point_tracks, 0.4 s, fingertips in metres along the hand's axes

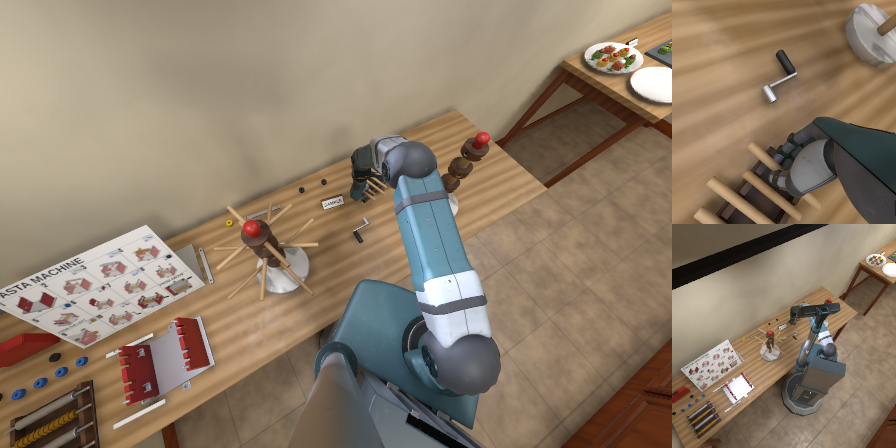R 125 -136 1003, 42 -5 90, -56 77 31, 7, tips 15 36 124, 24 57 125, 6 58 125. Base. Camera 1736, 0 -43 -90
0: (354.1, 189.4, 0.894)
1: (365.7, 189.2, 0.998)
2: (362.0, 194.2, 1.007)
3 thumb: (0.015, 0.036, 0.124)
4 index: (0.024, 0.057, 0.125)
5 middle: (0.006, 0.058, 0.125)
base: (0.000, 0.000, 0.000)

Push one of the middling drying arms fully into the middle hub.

0: (369.7, 189.7, 0.830)
1: (383.1, 193.5, 0.929)
2: (379.3, 196.8, 0.937)
3 thumb: (0.017, 0.053, 0.118)
4 index: (0.022, 0.050, 0.122)
5 middle: (0.006, 0.050, 0.121)
